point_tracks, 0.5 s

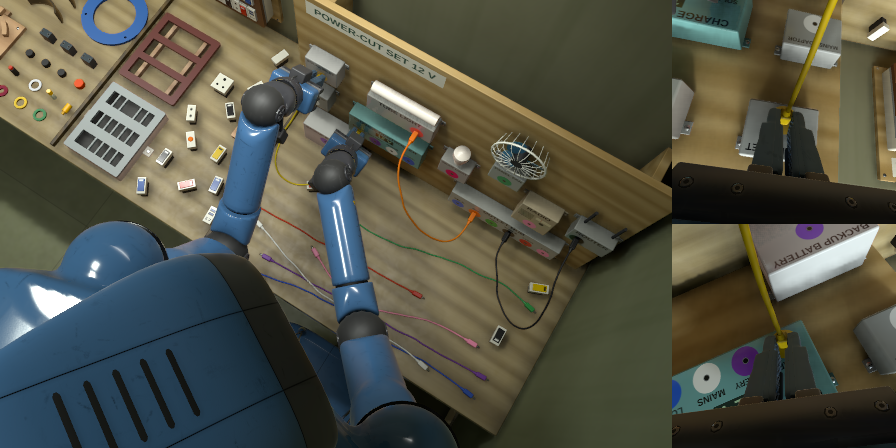R 45 -200 1471, 23 -48 84, -82 -57 -10, 10. L -43 -298 1325, 39 -39 83, -85 -51 15, 10. Base. Camera 1530, -1 -27 -96
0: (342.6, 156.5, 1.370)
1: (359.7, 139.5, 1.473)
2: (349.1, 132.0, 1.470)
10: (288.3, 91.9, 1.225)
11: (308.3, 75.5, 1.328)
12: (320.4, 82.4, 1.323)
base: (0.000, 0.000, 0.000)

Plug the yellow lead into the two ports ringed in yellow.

0: (342.1, 157.2, 1.369)
1: (361.7, 142.0, 1.473)
2: (346.2, 130.8, 1.468)
10: (287.7, 92.4, 1.224)
11: (304.4, 74.3, 1.328)
12: (323.8, 85.4, 1.320)
base: (-0.001, 0.000, 0.001)
